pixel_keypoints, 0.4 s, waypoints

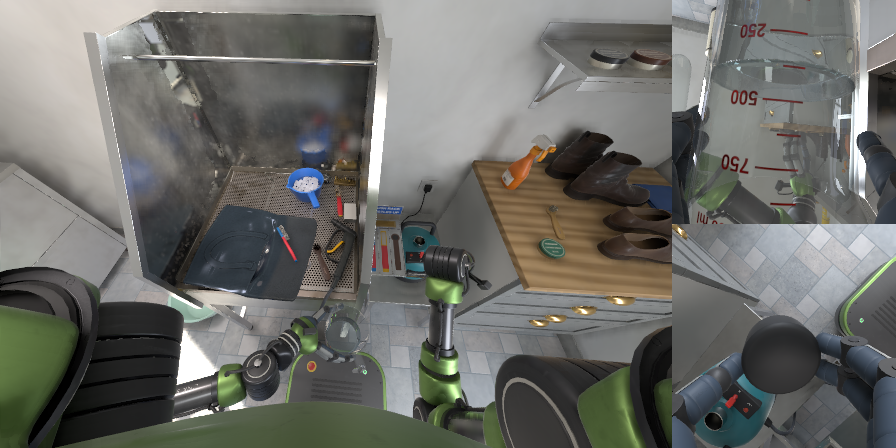R 353 189 677, 26 66 71, -72 62 -31, 52, tips 0 -37 145, 12 32 146, -12 30 146. L 20 302 632, 87 14 47, -18 -81 56, 118, tips 0 68 147, 12 -64 147, -12 -68 148. Base. Head 5 55. Camera 1599, 0 -57 -82

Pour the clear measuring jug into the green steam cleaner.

R628549439626573444616594450t500526494i500475493m500478493 L465660435503619438511692445t500473504i500533502m500514504 E499500
